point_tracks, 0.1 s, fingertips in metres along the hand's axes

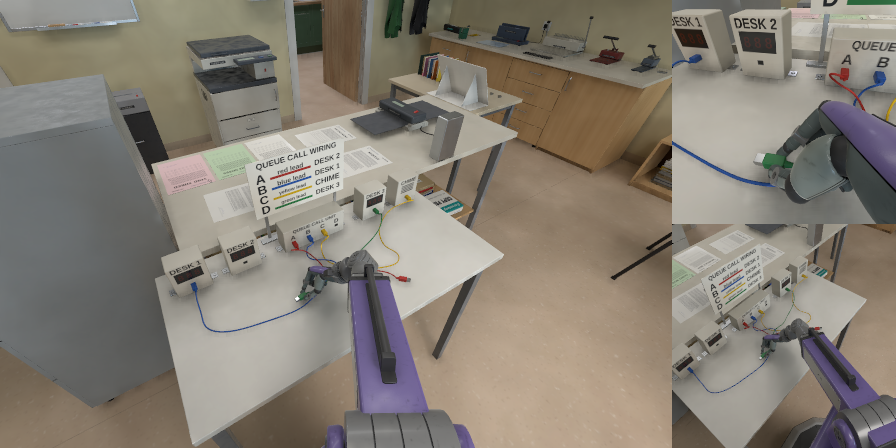R -94 218 961, -50 83 24, -51 -51 69, 0, tips 16 38 121, 16 63 122, 7 32 71, -8 28 65, -17 31 57. Base. Camera 829, 0 -75 -66
0: (323.7, 262.4, 0.931)
1: (306.1, 295.4, 0.954)
2: (303.3, 291.1, 0.968)
3 thumb: (0.016, 0.038, 0.121)
4 index: (0.016, 0.063, 0.122)
5 middle: (0.007, 0.032, 0.071)
6 ring: (-0.008, 0.028, 0.065)
7 little: (-0.017, 0.031, 0.057)
base: (0.000, 0.000, 0.000)

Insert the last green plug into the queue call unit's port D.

0: (325.4, 252.2, 0.931)
1: (308.5, 285.1, 0.958)
2: (306.4, 280.9, 0.973)
3 thumb: (0.018, 0.058, 0.113)
4 index: (0.019, 0.043, 0.116)
5 middle: (0.007, 0.033, 0.070)
6 ring: (-0.008, 0.029, 0.063)
